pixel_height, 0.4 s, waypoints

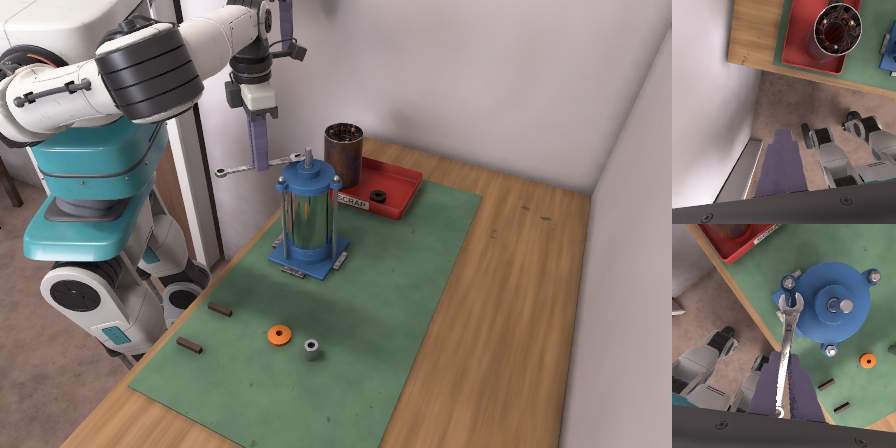R -131 510 770, 0 100 0, 37 0 -93, 12. L -104 435 1139, 0 100 0, -9 0 -100, 0. Base. Camera 737, 2 65 76, 100 -2 0

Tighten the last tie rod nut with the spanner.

R265159227500497500488 L287046302 B500500500
